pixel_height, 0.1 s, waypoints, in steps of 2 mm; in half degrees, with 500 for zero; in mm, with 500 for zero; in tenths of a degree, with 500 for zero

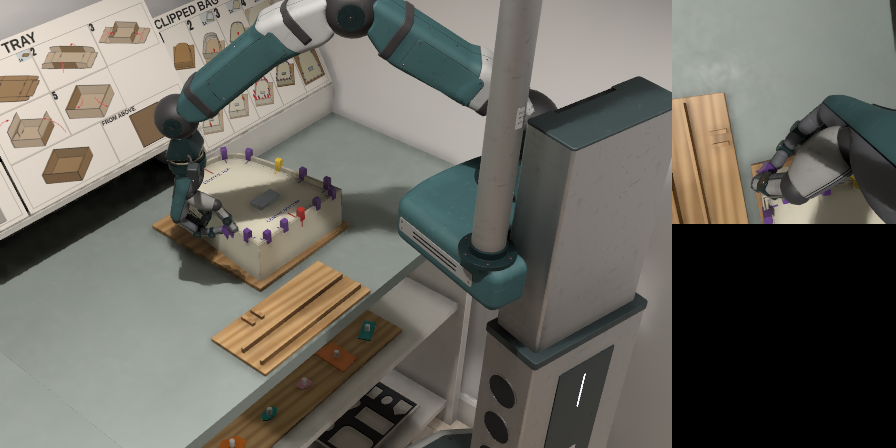R -198 1023 1321, 69 73 -3, -73 69 3, 6, tips 22 19 125, 20 40 112, 5 40 64. Base. Camera 1979, 0 60 80, 100 -1 0

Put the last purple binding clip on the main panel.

R213206481507587499494t500505499i500496498m500500500 B499500500
